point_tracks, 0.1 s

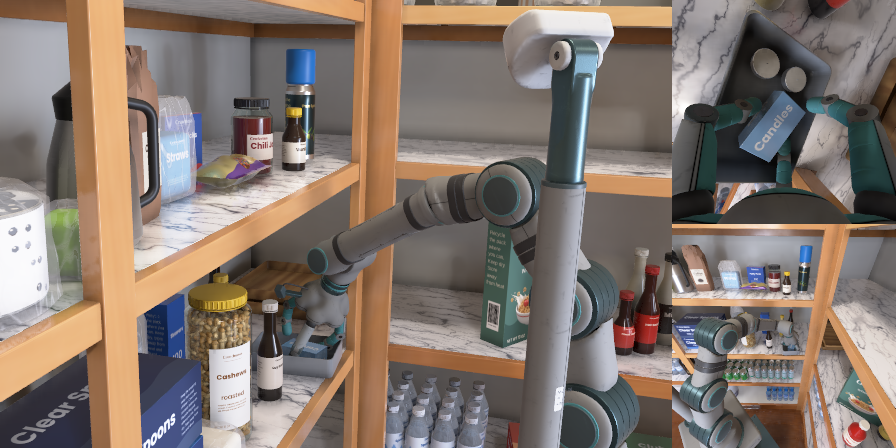R -79 268 1609, -40 76 51, 29 -43 86, 70, tips 0 -45 179, 40 23 179, -37 22 179. Camera 667, 2 -97 -23
0: (320.4, 305.4, 1.547)
1: (292.5, 354.8, 1.570)
2: (306.1, 331.8, 1.648)
3: (0.000, -0.045, 0.179)
4: (0.040, 0.023, 0.179)
5: (-0.037, 0.022, 0.179)

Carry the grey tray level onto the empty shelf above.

0: (320.5, 297.2, 1.542)
1: (292.5, 347.0, 1.565)
2: (306.0, 324.2, 1.643)
5: (-0.037, 0.021, 0.179)
